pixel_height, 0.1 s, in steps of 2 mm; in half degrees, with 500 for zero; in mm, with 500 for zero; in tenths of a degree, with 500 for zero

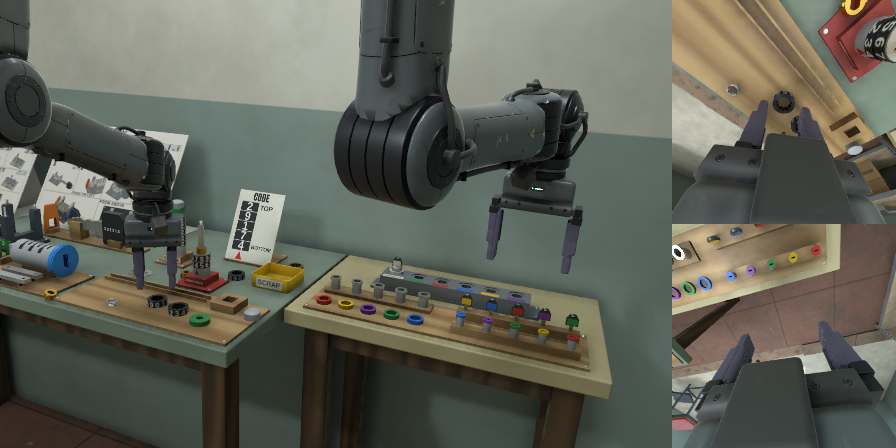R 300 251 754, 0 100 0, 90 0 -43, 94. L -314 391 928, 0 100 0, 97 0 24, 45. Base. Camera 1244, 1 27 96, 100 -5 0

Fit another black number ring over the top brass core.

R527255497 L156282424 B500500500
